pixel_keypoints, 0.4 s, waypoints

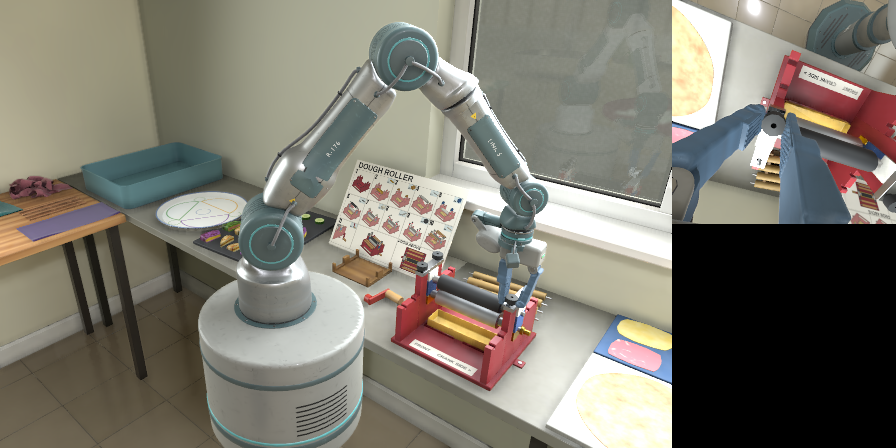R 377 163 1165, 0 90 43, -79 -26 55, 25. Base. Camera 838, 0 -90 -43

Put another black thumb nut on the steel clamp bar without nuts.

R680537503674614500669601506 B500500500
